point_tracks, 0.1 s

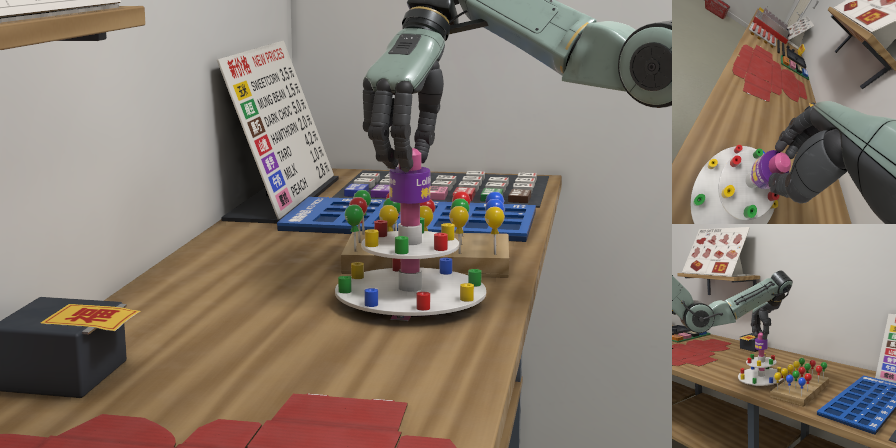R 98 -94 1486, 2 97 24, -59 20 -78, 33, tips 19 30 148, 31 82 150, 8 82 150, -13 49 80. Base. Camera 1324, -2 -97 -24
0: (408.9, 61.5, 1.457)
1: (419.5, 149.4, 1.507)
2: (397.8, 155.5, 1.465)
3: (0.019, 0.030, 0.148)
4: (0.031, 0.082, 0.150)
5: (0.008, 0.082, 0.150)
6: (-0.013, 0.049, 0.080)
base: (0.000, 0.000, 0.000)

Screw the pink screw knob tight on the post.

0: (409.2, 61.1, 1.457)
1: (420.2, 149.0, 1.506)
2: (398.4, 155.2, 1.465)
